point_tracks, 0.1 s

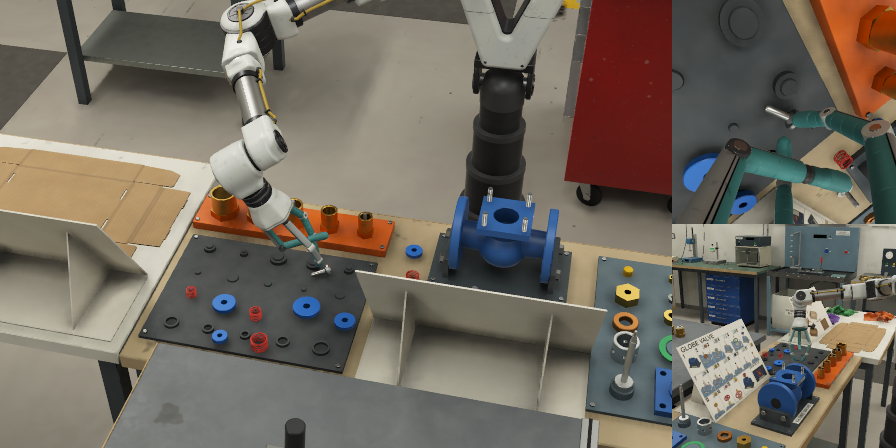R -48 72 2080, 48 61 63, 86 -47 -19, 44, tips 0 54 154, 14 8 200, -14 8 200. Base. Camera 1445, -2 -76 -65
0: (281.0, 222.2, 2.004)
1: (297.9, 265.8, 2.086)
2: (324.8, 251.1, 2.074)
3: (0.000, 0.054, 0.154)
4: (0.014, 0.008, 0.200)
5: (-0.014, 0.008, 0.200)
base: (0.000, 0.000, 0.000)

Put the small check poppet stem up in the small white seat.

0: (283.4, 228.4, 2.012)
1: (300.1, 271.4, 2.094)
2: (326.9, 256.6, 2.081)
3: (0.000, 0.053, 0.154)
4: (0.014, 0.007, 0.200)
5: (-0.013, 0.008, 0.200)
